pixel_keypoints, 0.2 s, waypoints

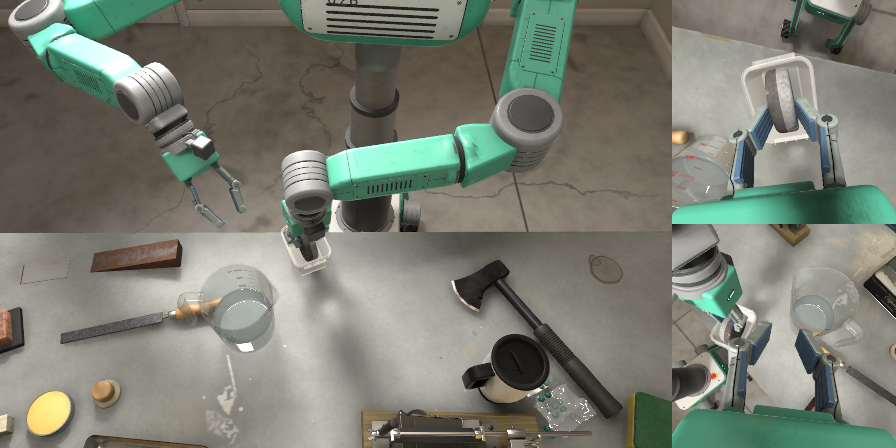R -177 -18 815, 48 81 34, -79 56 -23, 30. L -57 25 947, -6 41 91, 92 -34 21, 26. Base. Camera 1794, 0 -54 -84

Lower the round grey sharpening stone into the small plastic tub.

R350389500 L471481508475519504466524510 B500500500
